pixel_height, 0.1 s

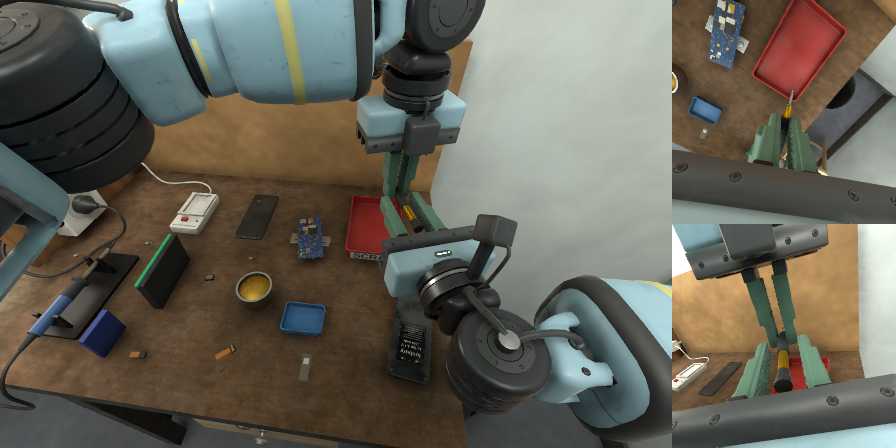R 89 262 298, -21 0 98, 98 0 21, 32. L 83 252 323, 0 100 0, 98 0 22, 9. Base. Head 8 45. Camera 410, 0 71 71, 100 0 0

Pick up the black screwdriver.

R401204147500500500500 L395187156500500500491
